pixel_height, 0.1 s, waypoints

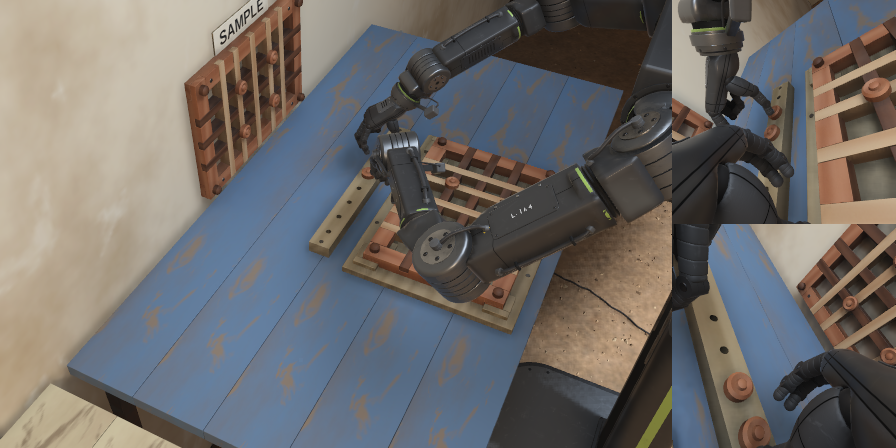R 105 1032 1269, 0 100 0, -99 0 -14, 39, tips 13 13 105, 20 65 105, 6 65 105, -9 34 55, -18 33 50. L 127 1015 1114, 0 100 0, 6 0 -100, 39, tips 13 -14 105, 19 -65 105, 5 -65 105, -8 -34 55, -18 -33 50. Base. Camera 1102, 1 71 71, 100 -1 0

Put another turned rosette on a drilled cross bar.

R376149062500500500501t500499500m500500500r500500499l500500500 L392188088500500500501t500500500i500500500m500500500r500500499l501500499 B501501500
